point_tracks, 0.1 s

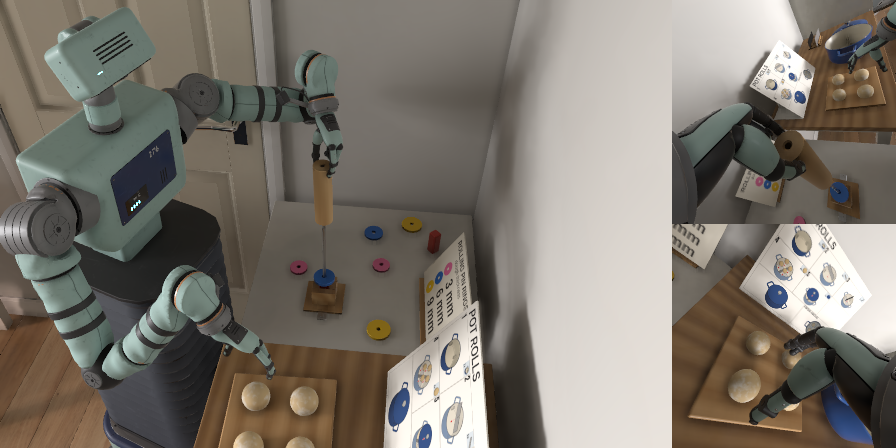R -169 266 1203, -1 73 69, 90 30 -31, 81, tips 13 -10 103, 18 89 104, 3 90 105. L -28 -121 1333, -20 80 56, -59 -56 59, 23, tips 12 -15 104, 13 -63 105, 5 -38 53. Base. Camera 1262, 0 -73 -69
0: (241.7, 322.4, 1.121)
1: (225.7, 351.3, 1.219)
2: (270.5, 370.3, 1.188)
3: (0.013, -0.010, 0.103)
4: (0.018, 0.089, 0.104)
5: (0.003, 0.090, 0.105)
10: (332.9, 116.2, 1.266)
11: (316.4, 161.6, 1.346)
12: (327.9, 171.7, 1.321)
13: (0.012, -0.015, 0.104)
14: (0.013, -0.063, 0.105)
15: (0.005, -0.038, 0.053)
base: (0.000, 0.000, 0.000)

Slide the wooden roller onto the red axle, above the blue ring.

0: (241.8, 322.3, 1.121)
1: (225.7, 351.2, 1.219)
2: (270.5, 370.2, 1.188)
10: (332.9, 116.6, 1.266)
11: (318.1, 163.7, 1.342)
12: (325.5, 170.2, 1.325)
13: (0.014, -0.030, 0.101)
14: (0.014, -0.047, 0.102)
